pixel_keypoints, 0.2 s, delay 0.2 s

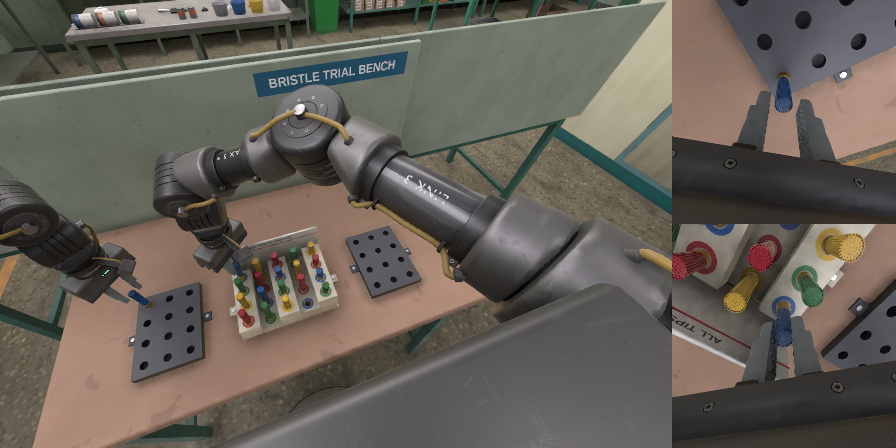R -248 103 650, -1 62 78, -38 72 -58, 16. L -485 158 623, 0 62 78, -34 74 -58, 27. Base. Camera 689, 0 -62 -79

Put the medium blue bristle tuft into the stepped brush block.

R384525520403561510398570525 L263568526291616523305591522 B500500500
